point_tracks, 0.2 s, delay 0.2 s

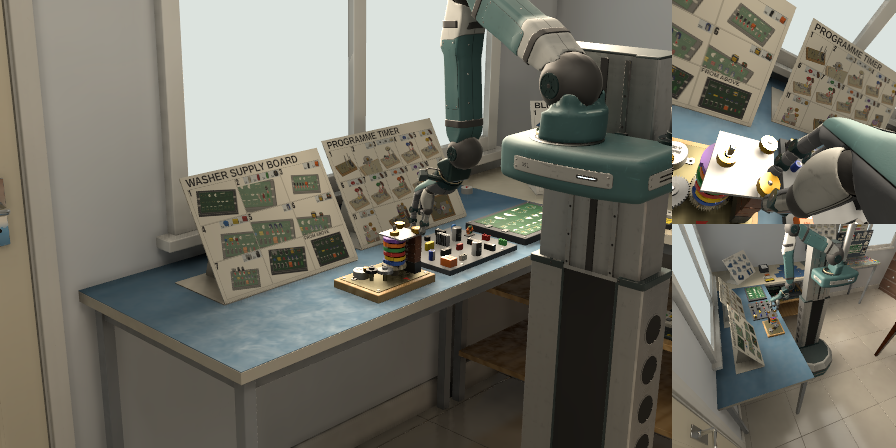R 196 6 2304, -17 95 25, -30 -29 91, 5, tips 15 33 126, 25 62 127, 6 43 74. Base. Camera 1625, -1 -95 -31
0: (429.4, 175.7, 2.274)
1: (421.3, 227.0, 2.293)
2: (417.2, 223.9, 2.315)
3: (0.015, 0.033, 0.126)
4: (0.025, 0.062, 0.127)
5: (0.006, 0.043, 0.074)
base: (0.000, 0.000, 0.000)

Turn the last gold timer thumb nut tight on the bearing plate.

0: (438.1, 179.7, 2.275)
1: (420.3, 228.3, 2.297)
2: (418.7, 225.6, 2.315)
3: (0.026, 0.057, 0.119)
4: (0.023, 0.048, 0.122)
5: (0.006, 0.043, 0.075)
